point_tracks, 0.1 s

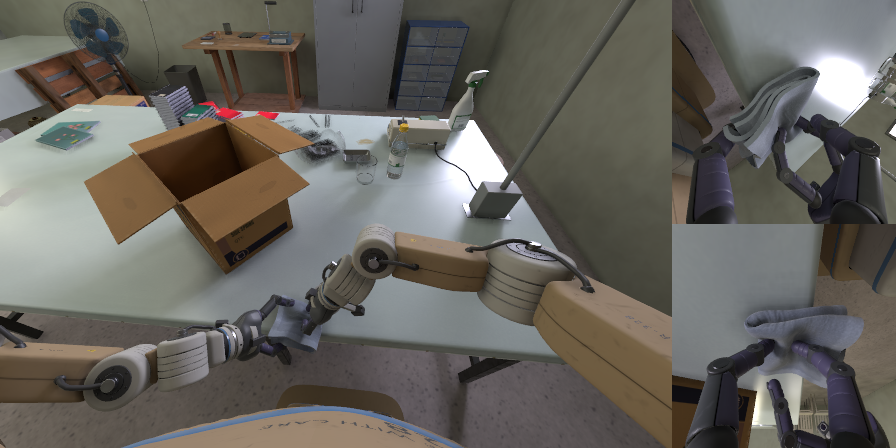R -69 223 586, -40 55 73, -21 73 -66, 19, tips 0 -19 146, 0 17 146. L -114 230 571, 52 8 85, 8 -100 5, 65, tips 0 40 146, 0 -42 147. Head 5 48. Camera 1374, 0 -67 -75
0: (324.9, 298.9, 0.498)
1: (308.9, 306.6, 0.599)
2: (304.3, 322.3, 0.573)
3: (0.000, -0.019, 0.146)
4: (0.000, 0.017, 0.146)
10: (244.9, 335.2, 0.469)
11: (288.7, 301.4, 0.573)
12: (285.5, 337.6, 0.569)
13: (0.000, 0.040, 0.146)
14: (0.000, -0.042, 0.147)
head: (0.089, 0.838)

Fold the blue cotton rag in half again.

0: (326.8, 297.0, 0.489)
1: (310.2, 305.2, 0.590)
2: (305.6, 321.2, 0.564)
10: (244.4, 336.1, 0.469)
11: (288.2, 304.0, 0.573)
12: (285.2, 336.8, 0.569)
13: (0.000, 0.035, 0.146)
14: (0.000, -0.037, 0.147)
